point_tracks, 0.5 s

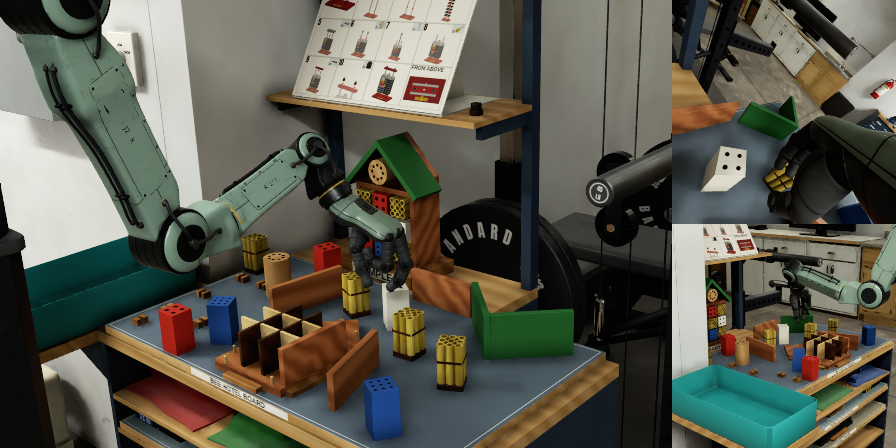R 81 101 1670, 6 97 25, 92 5 -40, 29, tips 20 32 148, 31 80 150, 8 81 149, -14 48 79. Base. Camera 1473, -6 -95 -32
0: (376.3, 214.9, 1.640)
1: (366.9, 277.5, 1.680)
2: (392.1, 279.5, 1.661)
3: (0.020, 0.032, 0.148)
4: (0.031, 0.080, 0.150)
5: (0.008, 0.081, 0.149)
6: (-0.014, 0.048, 0.079)
base: (0.000, 0.000, 0.000)

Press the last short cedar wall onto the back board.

0: (409.6, 205.3, 1.721)
1: (402.6, 268.8, 1.741)
2: (427.3, 264.8, 1.751)
4: (0.030, 0.080, 0.150)
6: (-0.014, 0.049, 0.079)
